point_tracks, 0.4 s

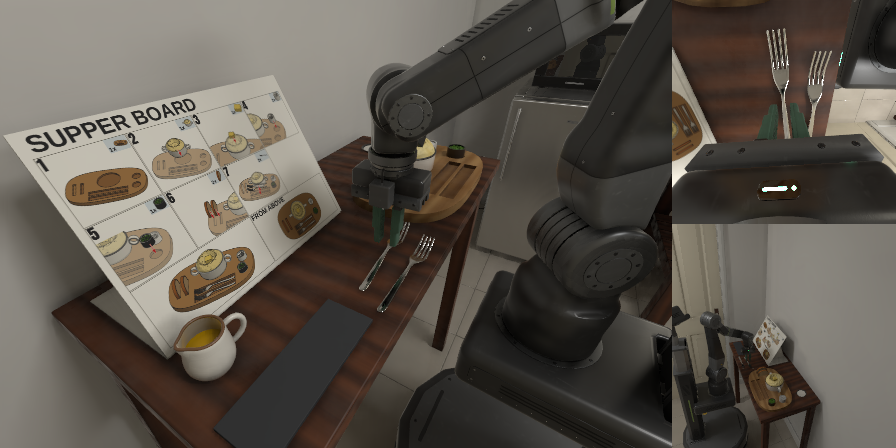R 86 20 556, 3 84 54, 87 25 -43, 17. Base. Camera 365, -2 -84 -54
0: (390.4, 168.5, 0.491)
1: (375.6, 232.0, 0.564)
2: (396.2, 237.8, 0.548)
base: (0.000, 0.000, 0.000)

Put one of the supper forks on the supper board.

0: (389.8, 176.6, 0.497)
1: (375.2, 238.4, 0.570)
2: (395.6, 244.4, 0.554)
